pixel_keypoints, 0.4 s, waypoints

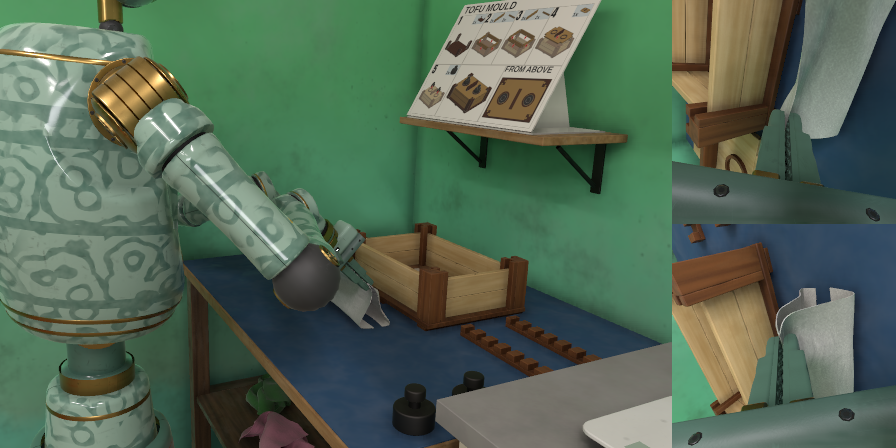R 55 111 1248, 62 62 47, -65 75 -14, 2. L -33 66 1419, 62 62 48, -64 75 -14, 2. Base. Camera 1307, 2 -97 -23

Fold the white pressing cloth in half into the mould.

R477553498519604497514614498 L438515498473569498477561498 B500500500
